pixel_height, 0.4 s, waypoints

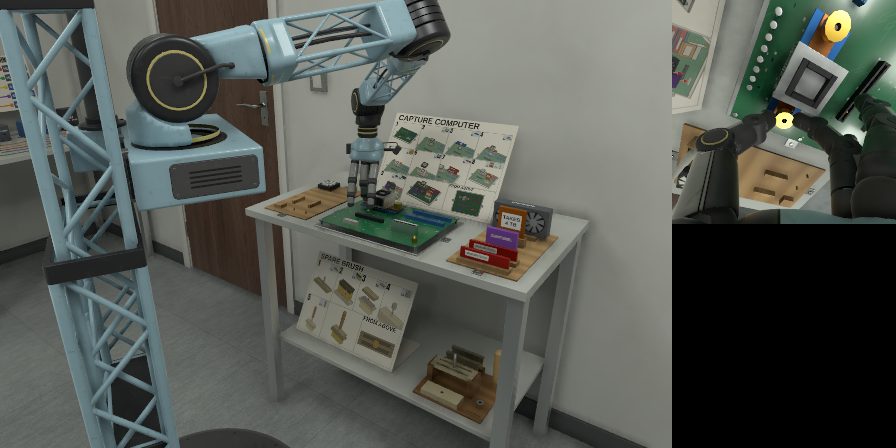R 87 511 1504, -1 100 -5, -25 -5 -97, 18, tips 0 -22 175, 30 95 176, 0 20 177, -30 95 176. Base. Camera 570, -1 38 93, 100 2 0

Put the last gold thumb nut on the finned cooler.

R367192059501545501485t500513495i500500500m500478491r500501500 B500500500
